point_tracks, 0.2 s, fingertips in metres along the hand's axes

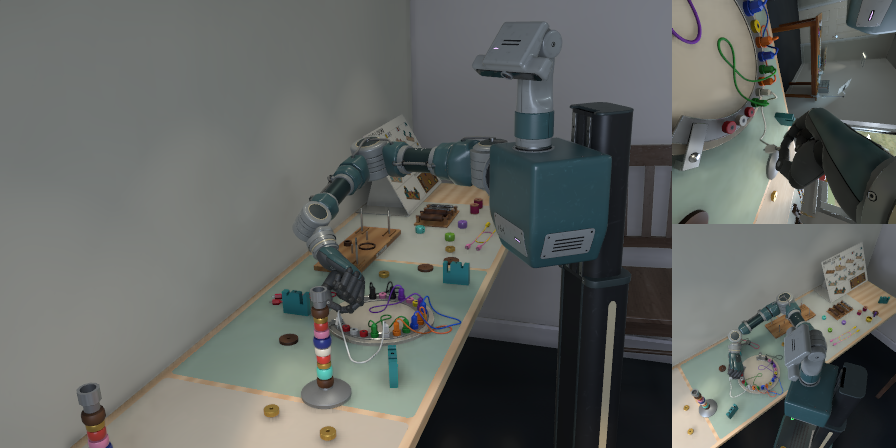R 7 186 1400, -21 91 -37, 93 7 -36, 0, tips 18 41 106, 19 51 108, 7 45 63, -10 42 56, -22 42 51. Base. Camera 699, -6 -95 -32
0: (350.2, 259.2, 1.444)
1: (333.8, 312.3, 1.403)
2: (342.9, 313.4, 1.396)
3 thumb: (0.018, 0.041, 0.106)
4 index: (0.019, 0.051, 0.108)
5 middle: (0.007, 0.045, 0.063)
6 ring: (-0.010, 0.042, 0.056)
7 little: (-0.022, 0.042, 0.051)
base: (0.000, 0.000, 0.000)

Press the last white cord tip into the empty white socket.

0: (360.4, 259.4, 1.466)
1: (340.5, 309.6, 1.421)
2: (349.3, 311.1, 1.413)
3 thumb: (0.021, 0.059, 0.093)
4 index: (0.023, 0.033, 0.094)
5 middle: (0.007, 0.046, 0.061)
6 ring: (-0.011, 0.042, 0.056)
7 little: (-0.022, 0.043, 0.050)
